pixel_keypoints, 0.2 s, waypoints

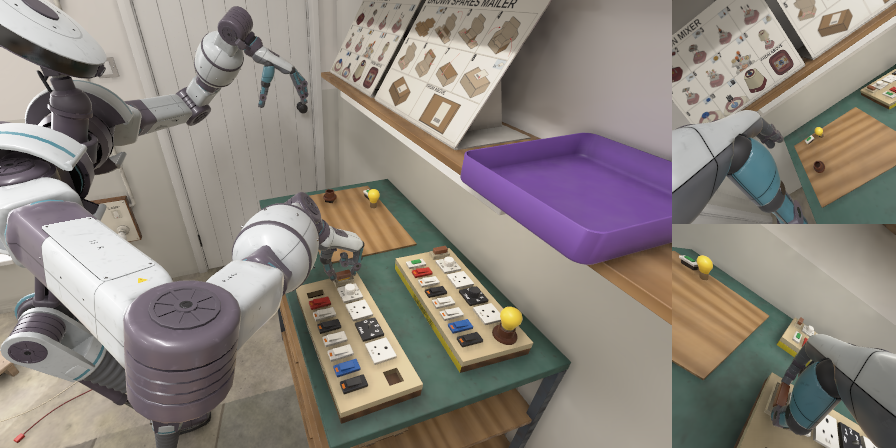R 22 131 974, 3 83 56, 95 -20 25, 22, tips 22 28 153, 23 85 155, 9 56 79. L -177 -414 1198, 2 83 55, -96 18 -23, 119, tips 22 14 152, 30 -130 154, 6 -130 154. Base. Camera 727, -2 -83 -55

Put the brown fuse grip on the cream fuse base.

R506516499499573498515566500t500499500i500501500m500500500 L443257500
